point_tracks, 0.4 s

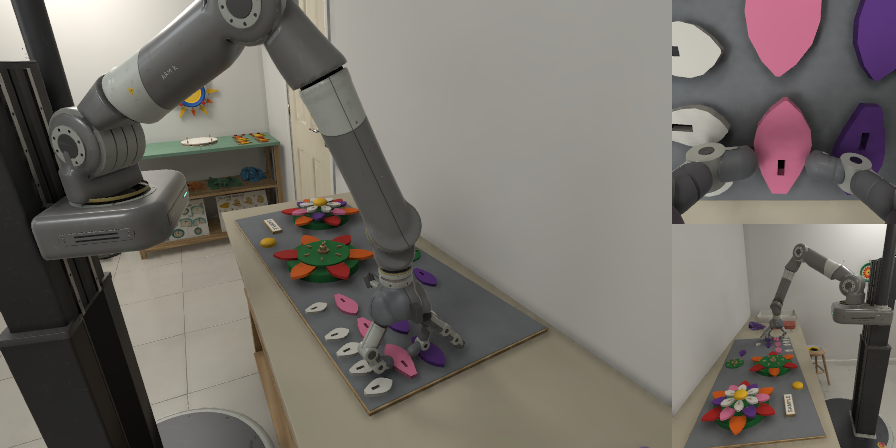R 128 265 745, 12 93 34, 89 -25 38, 36, tips 0 -33 158, 30 119 162, 0 27 160, -30 118 163. Base. Camera 563, -3 -92 -39
0: (396.9, 305.7, 0.704)
1: (388.7, 364.0, 0.734)
2: (412.2, 353.0, 0.756)
3: (0.000, -0.033, 0.158)
4: (0.030, 0.119, 0.162)
5: (0.000, 0.027, 0.160)
6: (-0.030, 0.118, 0.163)
base: (0.000, 0.000, 0.000)

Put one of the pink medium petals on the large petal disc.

0: (388.5, 273.8, 0.719)
1: (383.7, 330.8, 0.752)
2: (401.3, 324.0, 0.766)
3: (0.000, -0.032, 0.157)
4: (0.030, 0.120, 0.161)
5: (0.000, 0.023, 0.159)
6: (-0.030, 0.114, 0.165)
